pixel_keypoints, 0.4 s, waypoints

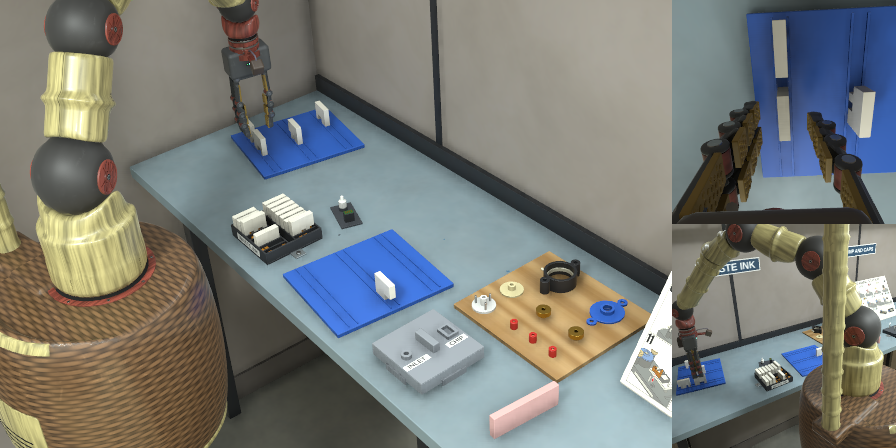R -174 -224 2259, 10 82 57, 90 -31 29, 44. Base. Camera 1171, -9 -82 -57

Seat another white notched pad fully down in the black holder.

R413286504415361507427356502 B500500500
